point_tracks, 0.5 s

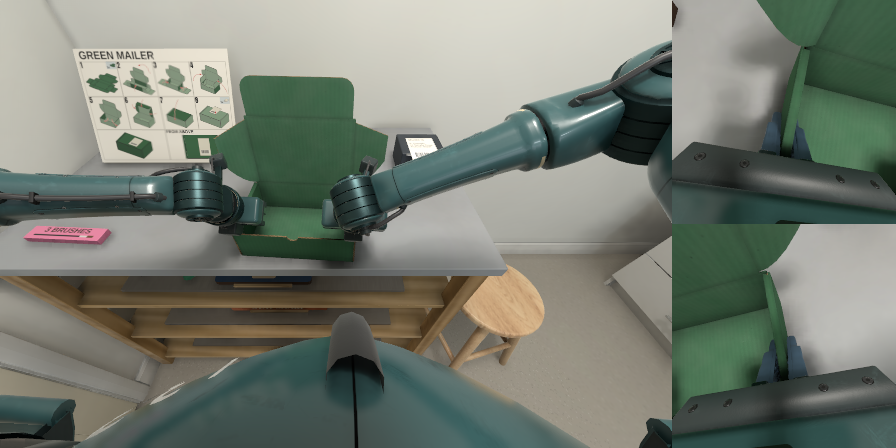R 37 -2 539, 5 12 99, 100 6 -5, 11. L -191 -11 562, 3 14 99, 100 4 -3, 10. Base. Head 3 47. Camera 434, 0 -68 -73
0: (353.7, 212.9, 0.420)
1: (345.0, 221.5, 0.540)
2: (359.2, 222.3, 0.538)
10: (226.2, 207.4, 0.443)
11: (257.0, 218.6, 0.561)
12: (244.0, 218.0, 0.562)
base: (0.000, 0.000, 0.000)
head: (0.052, 0.821)

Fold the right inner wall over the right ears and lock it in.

0: (352.3, 222.1, 0.441)
1: (345.4, 228.3, 0.561)
2: (358.3, 229.0, 0.559)
10: (226.9, 209.7, 0.447)
11: (256.7, 219.4, 0.566)
12: (244.2, 218.9, 0.566)
